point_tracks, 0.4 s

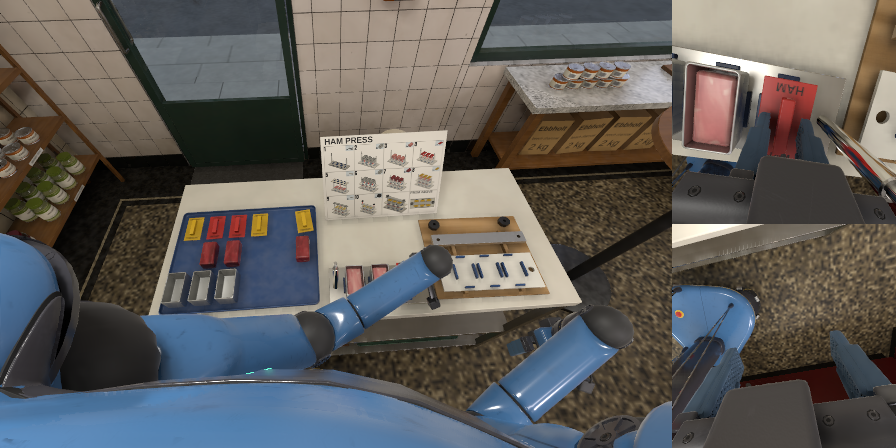R 490 309 708, 0 55 84, 100 -4 3, 94. L 219 154 852, -1 31 95, 100 -4 3, 30. Base. Camera 1744, 0 -55 -84
0: (565.0, 337.1, 0.608)
1: (509.7, 348.4, 0.707)
2: (554.6, 346.1, 0.710)
10: (420.1, 268.0, 0.738)
11: (416.4, 274.0, 0.853)
12: (399.9, 274.8, 0.851)
base: (0.000, 0.000, 0.000)

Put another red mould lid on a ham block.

0: (565.0, 337.1, 0.607)
1: (509.6, 348.4, 0.706)
2: (554.6, 346.1, 0.710)
10: (417.9, 260.4, 0.712)
11: (414.5, 267.7, 0.827)
12: (397.3, 268.4, 0.826)
